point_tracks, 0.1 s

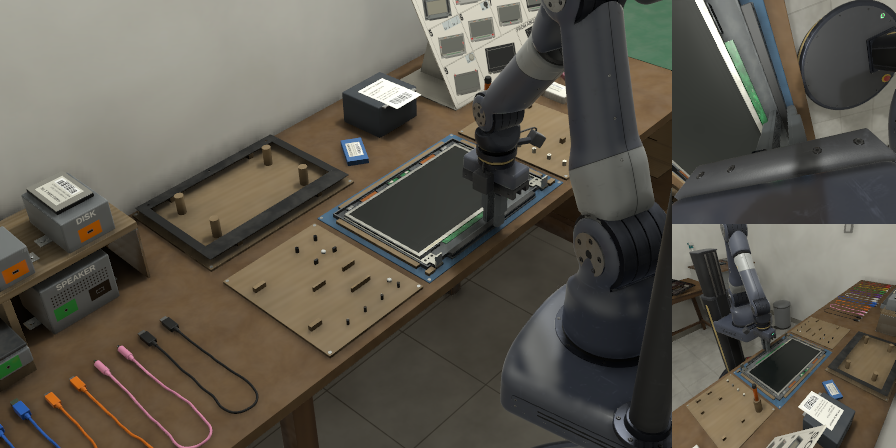R 285 -14 1623, 7 79 60, 69 40 -60, 13. Camera 1816, -7 -79 -60
0: (495.1, 159.8, 1.550)
1: (485.4, 211.9, 1.633)
2: (500.1, 219.0, 1.613)

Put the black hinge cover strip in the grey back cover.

0: (495.3, 158.6, 1.549)
1: (486.5, 211.2, 1.630)
2: (499.4, 217.4, 1.612)
